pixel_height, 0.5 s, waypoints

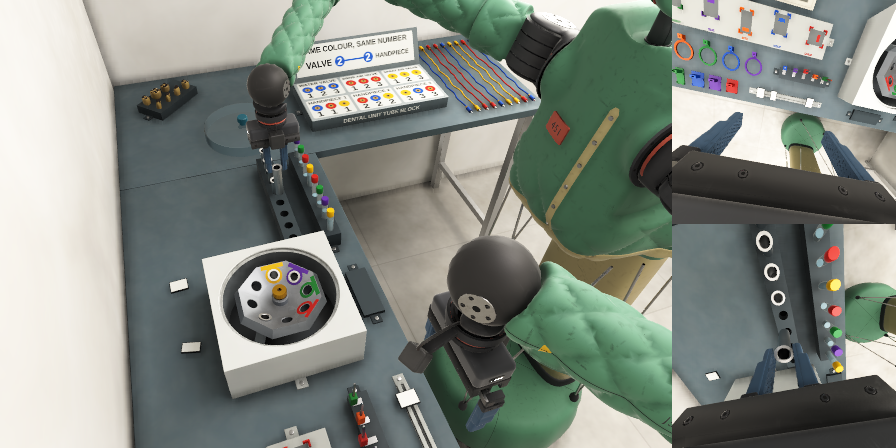R -128 760 911, 1 100 -4, 95 0 32, 25. L 161 596 295, 0 100 0, -31 0 95, 110. Base. Camera 947, 1 73 69, 100 -2 0

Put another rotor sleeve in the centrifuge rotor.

R274197225471500490475 L452378350 B500500500
